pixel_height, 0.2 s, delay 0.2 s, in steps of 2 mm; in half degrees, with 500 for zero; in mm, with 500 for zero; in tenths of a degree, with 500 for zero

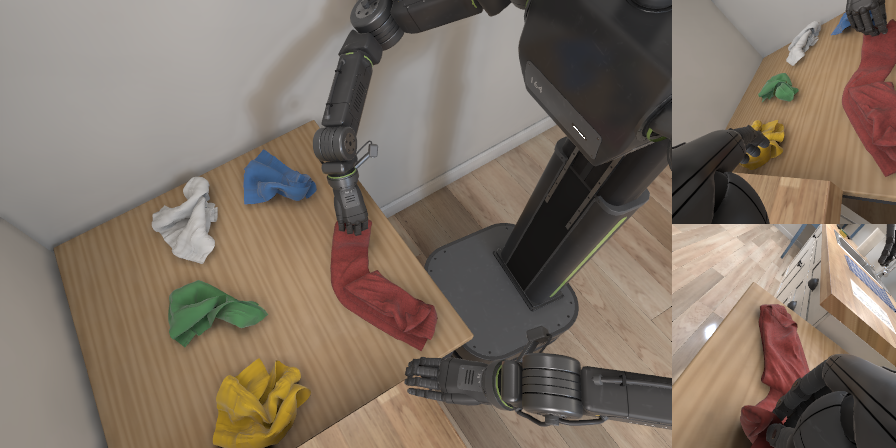R -29 896 497, -2 100 5, 27 6 -96, 0, tips 14 38 102, 17 50 105, 3 46 105, -10 43 102, -23 45 91. L 123 791 138, 0 100 0, 96 0 -27, 81, tips 13 31 89, 18 -110 90, 3 -110 91, -10 -111 88, -26 -104 71. Base. Camera 1802, -8 87 48, 100 9 0

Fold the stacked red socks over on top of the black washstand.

R365231466505485502500t501514494i500489496m500497499r500500500l500499500 L453380506t500500500i500500500m500500500r500500500l500499499 B500500500
